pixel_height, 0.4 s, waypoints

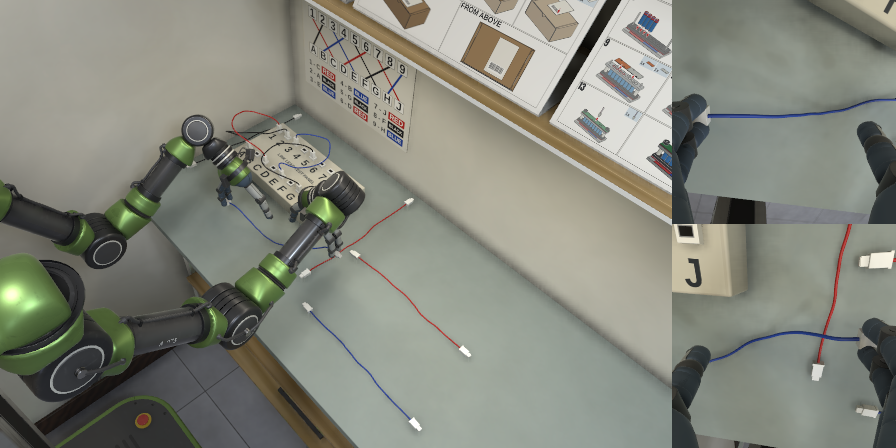R -57 1144 952, -7 99 10, 76 12 -64, 122, tips 0 -70 145, 12 69 146, -12 68 147. L -229 1140 1040, 15 99 -5, 84 -16 -52, 122, tips 0 70 146, 12 -69 147, -12 -69 147. Base. Camera 1218, 0 76 65, 100 0 0

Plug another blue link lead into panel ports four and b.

R312217121510556492501i500500501m500501499 L246183132502466481499t500500500i500500500m500500500 B500500500
